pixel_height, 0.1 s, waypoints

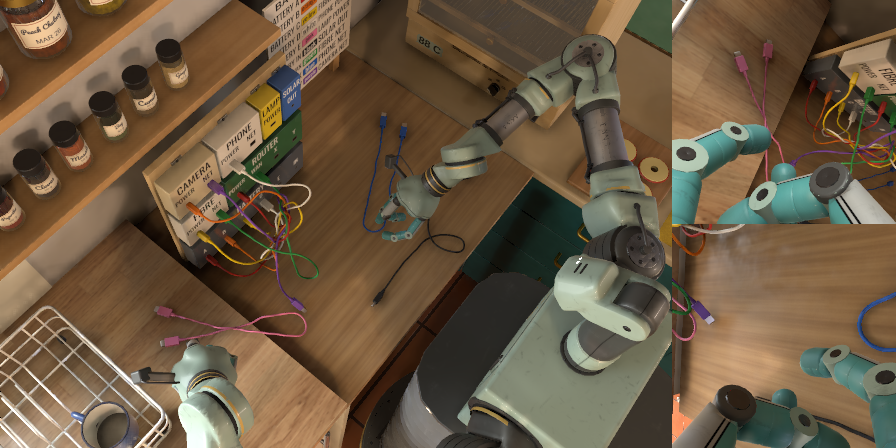R 124 1227 614, -60 77 -22, 72 64 26, 31, tips 0 28 102, 18 11 147, -18 11 147. L -197 1035 291, -28 77 57, -34 -64 69, 28, tips 0 -29 102, 16 -9 146, -16 -10 147. Base. Camera 1333, 2 89 45, 100 -2 0

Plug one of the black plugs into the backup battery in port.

R388247081500466500501t500500500i500500500m500500500 L196350298500500500499t500500499i500500500m500501500 B500500500
